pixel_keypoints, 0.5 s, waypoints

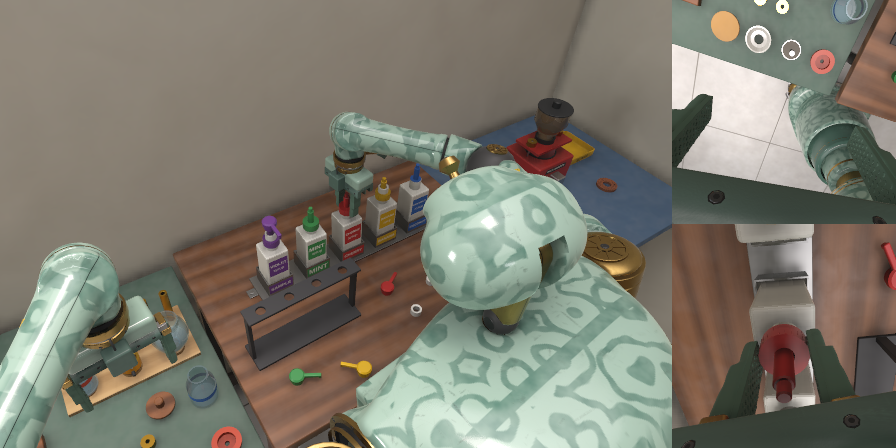R 26 -42 1218, -2 71 71, 65 54 -53, 36. L -285 211 722, -1 71 71, 79 -42 44, 110. Base. Camera 993, 2 -71 -71

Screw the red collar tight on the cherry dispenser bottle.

R512411501499460503520483498 B500500500
